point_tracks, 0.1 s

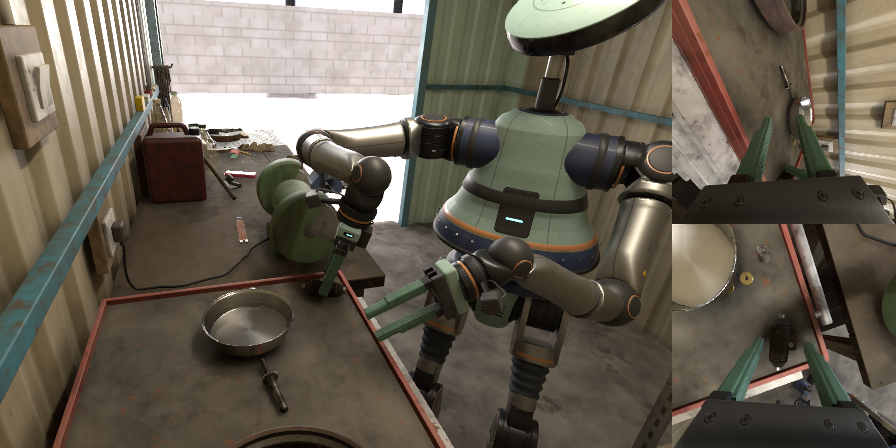R -16 107 805, -34 83 44, 12 -43 90, 60. L 65 152 634, -90 43 -2, -39 -83 -39, 35. Camera 473, 5 -90 -42
0: (348.3, 227.2, 0.752)
1: (323.5, 289.6, 0.769)
2: (329.4, 267.2, 0.841)
10: (446.8, 287.7, 0.636)
11: (370.6, 308.2, 0.623)
12: (383.1, 334.6, 0.644)

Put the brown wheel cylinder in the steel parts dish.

0: (347.1, 234.0, 0.758)
1: (322.5, 295.7, 0.775)
2: (328.4, 272.9, 0.847)
10: (446.9, 287.2, 0.636)
11: (370.7, 307.7, 0.622)
12: (383.1, 334.1, 0.644)
